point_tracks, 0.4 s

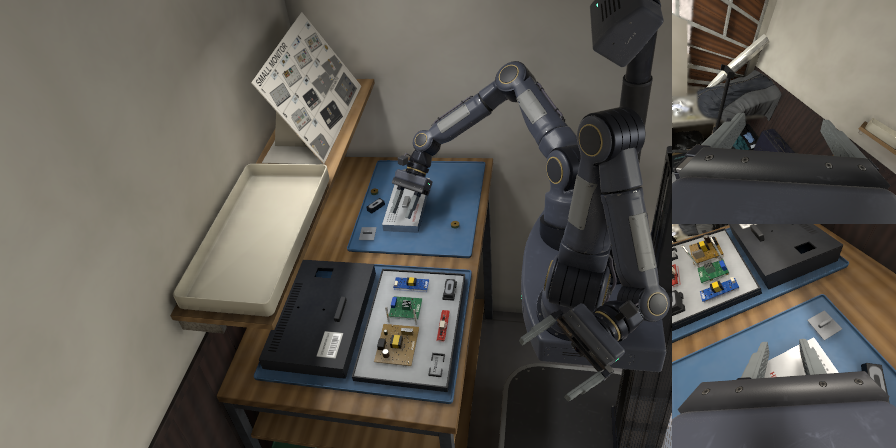R 200 -36 1989, -34 94 4, -77 -31 56, 43. L 378 251 1154, -85 48 -21, -53 -73 44, 110. Base. Camera 1370, -17 -74 -65
0: (414.0, 174.1, 1.984)
1: (409.0, 214.2, 1.971)
2: (391.9, 208.0, 2.007)
10: (599.4, 329.5, 1.179)
11: (523.9, 335.3, 1.182)
12: (573.2, 395.5, 1.125)
base: (0.000, 0.000, 0.000)

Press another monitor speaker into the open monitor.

0: (403.0, 158.9, 2.049)
1: (395.0, 197.4, 2.045)
2: (380.4, 190.3, 2.085)
10: (599.3, 329.5, 1.179)
11: (523.9, 335.2, 1.182)
12: (573.1, 395.5, 1.125)
